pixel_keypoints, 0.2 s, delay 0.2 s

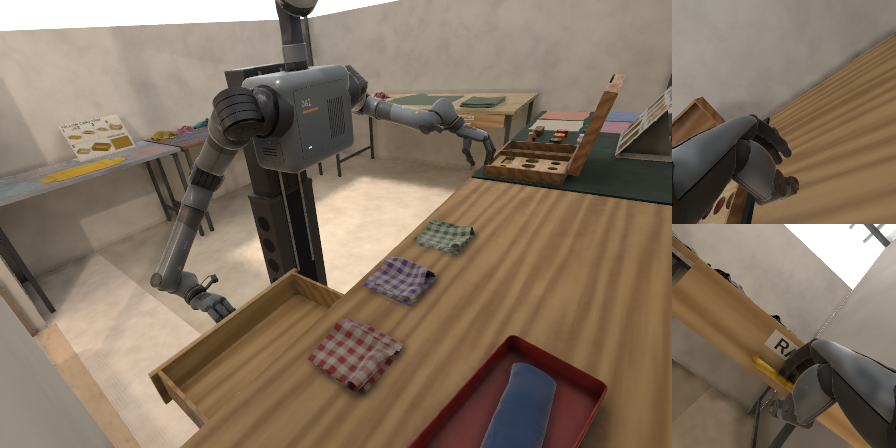R -306 297 978, 57 82 -1, 53 -38 -76, 32, tips 17 26 123, 26 74 124, 6 74 124, -15 74 120. L 506 -222 1180, 29 89 36, -84 6 54, 28, tips 17 -25 124, 26 -69 125, 6 -69 125, -15 -69 121. Base. Camera 1379, -11 -88 -47

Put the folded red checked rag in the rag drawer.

R373599498394652494398649501t500499500i500496501m500495500r500495500 L637354500633406502651403497t500500500i500500500m500500500r500500500 B500500500
